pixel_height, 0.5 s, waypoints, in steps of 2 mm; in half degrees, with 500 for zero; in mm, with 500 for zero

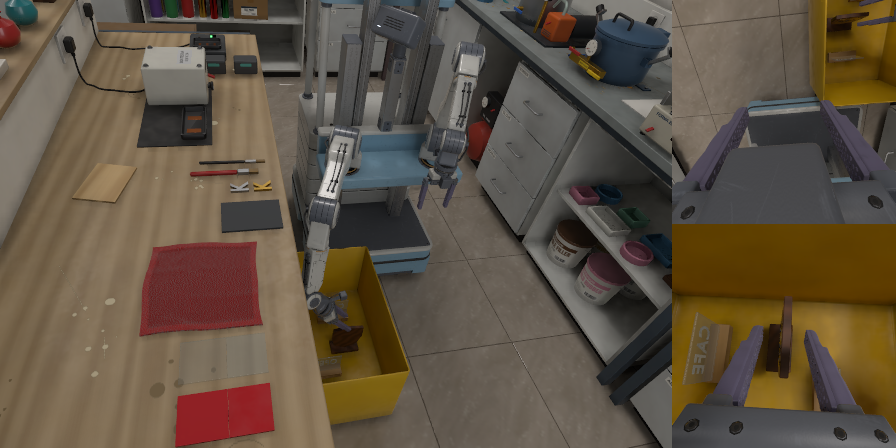R 168 1370 935, 59 79 17, 19 7 -98, 46. L 411 926 1111, 0 100 0, -98 0 -20, 80. Camera 1607, 7 68 73, 100 -9 0

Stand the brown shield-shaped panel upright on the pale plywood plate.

R343332082500499500500 L432204340
